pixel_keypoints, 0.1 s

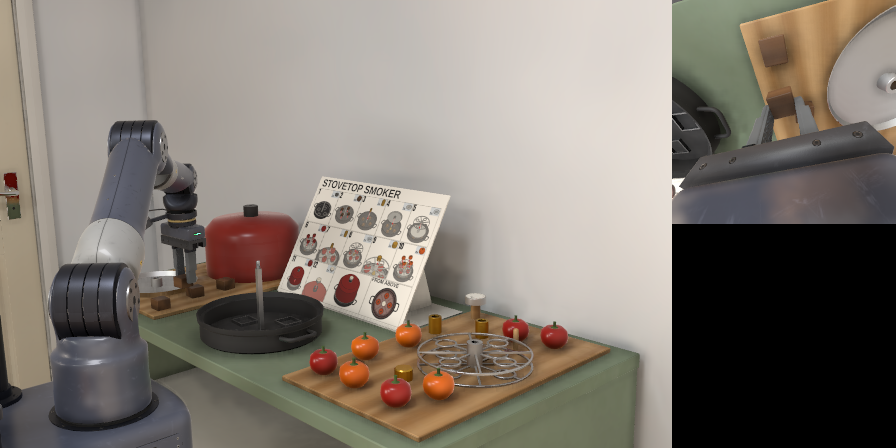R -343 119 1874, 3 98 21, -71 -13 69, 32. Base. Camera 562, -3 -98 -20

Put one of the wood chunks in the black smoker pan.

R345463492355542493343538491 B500500500
